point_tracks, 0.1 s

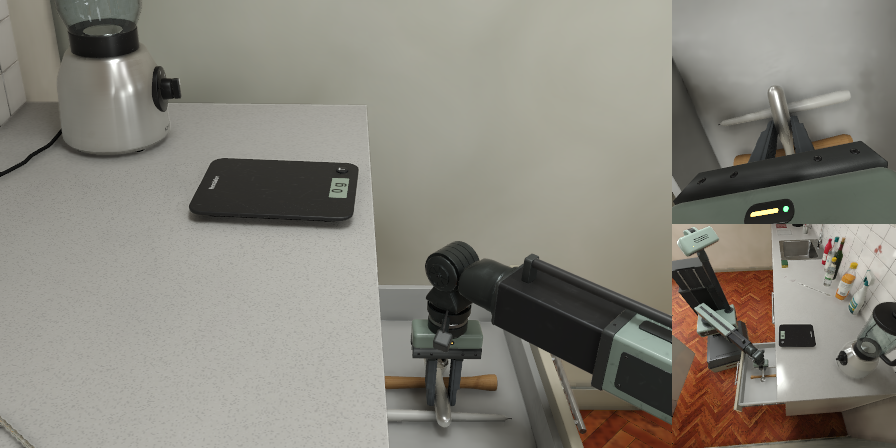R 179 293 1327, -1 88 47, -100 -1 1, 25. Camera 1418, 1 -87 -49
0: (445.3, 337.5, 1.270)
1: (453.2, 395.2, 1.326)
2: (427.0, 394.8, 1.327)

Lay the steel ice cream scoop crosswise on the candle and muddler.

0: (445.1, 339.0, 1.272)
1: (449.7, 396.4, 1.328)
2: (430.2, 396.2, 1.328)
